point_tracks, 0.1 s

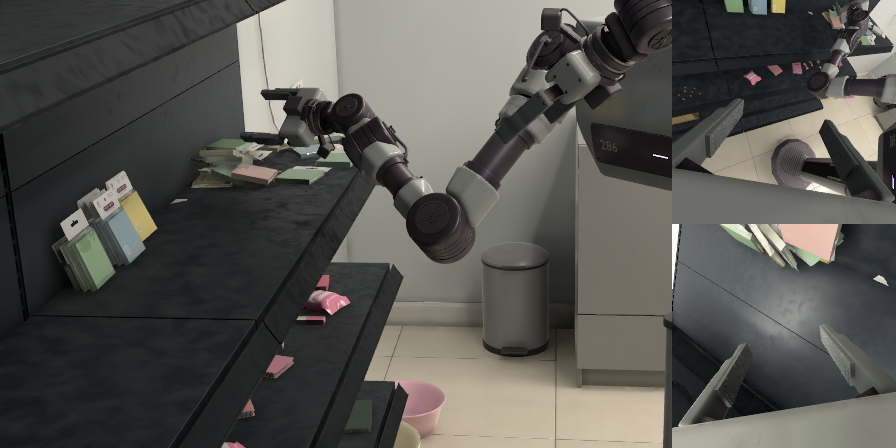R -152 -210 2172, -83 -8 56, -36 84 -41, 92. L 259 -136 1487, -51 50 70, 65 -30 70, 104. Camera 568, -6 -96 -29
0: (306.8, 116.3, 2.105)
1: (267.6, 92.0, 2.195)
2: (245.2, 138.0, 2.149)
10: (590.9, 66.5, 1.404)
11: (554.5, 110.3, 1.530)
12: (504.7, 132.1, 1.444)

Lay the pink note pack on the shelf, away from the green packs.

0: (302.3, 115.4, 2.120)
1: (252.3, 94.6, 2.193)
2: (245.9, 148.5, 2.163)
10: (591.0, 66.8, 1.403)
11: (554.6, 110.6, 1.530)
12: (504.7, 132.4, 1.444)
